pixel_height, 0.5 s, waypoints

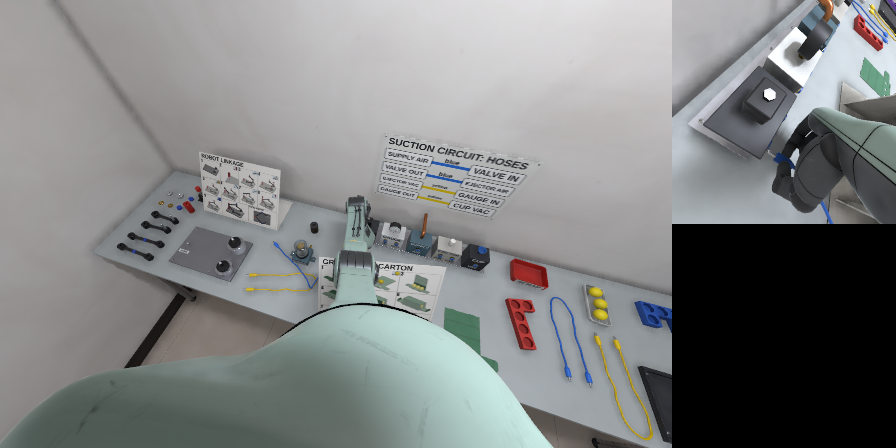R 83 945 564, -44 89 10, 83 45 -34, 0, tips 22 43 128, 24 69 131, 8 54 75, -14 52 67. Base. Head 20 55. Camera 991, 0 82 58, 100 0 0

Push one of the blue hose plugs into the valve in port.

R353244045500500500501t504520489i504480486m500500501r500500500 B500500500
